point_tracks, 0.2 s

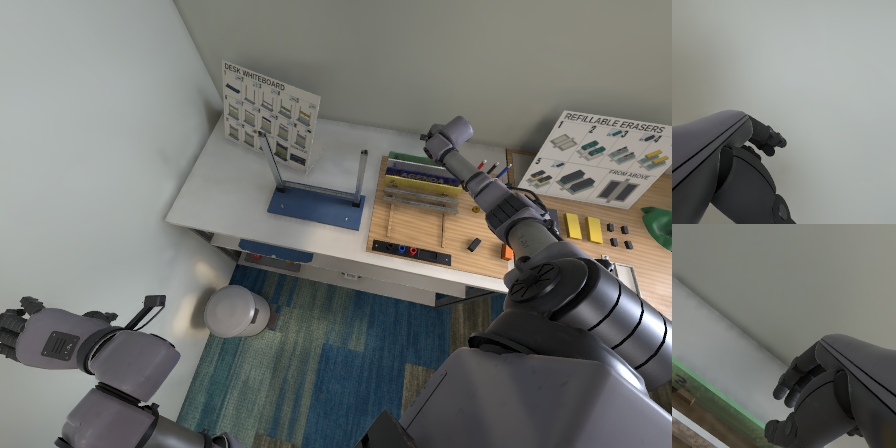R 355 -289 948, 1 39 92, 17 -91 38, 22, tips 15 28 125, 22 65 125, 5 65 126, -11 40 66, -27 38 59. L -475 159 446, -65 5 75, 72 36 60, 96, tips 15 12 123, 26 -105 124, 5 -106 125, -16 -106 122, -40 -102 103. Base. Camera 869, 0 -40 -92
0: (440.4, 123.1, 0.837)
1: (428.1, 151.3, 0.940)
2: (428.4, 142.7, 0.956)
3: (0.015, 0.028, 0.125)
4: (0.022, 0.065, 0.125)
5: (0.005, 0.065, 0.126)
6: (-0.011, 0.040, 0.066)
7: (-0.027, 0.038, 0.059)
10: (56.8, 330.7, 0.355)
11: (110.1, 316.3, 0.480)
12: (21.8, 306.8, 0.411)
13: (0.015, 0.012, 0.123)
14: (0.026, -0.105, 0.124)
15: (0.005, -0.106, 0.125)
16: (-0.016, -0.106, 0.122)
17: (-0.040, -0.102, 0.103)
base: (0.000, 0.000, 0.000)

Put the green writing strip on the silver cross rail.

0: (437.5, 130.7, 0.868)
1: (425.8, 156.9, 0.972)
2: (426.2, 148.4, 0.987)
3: (0.015, 0.029, 0.125)
6: (-0.012, 0.040, 0.066)
10: (56.2, 330.7, 0.355)
11: (109.6, 316.4, 0.480)
12: (21.1, 306.9, 0.410)
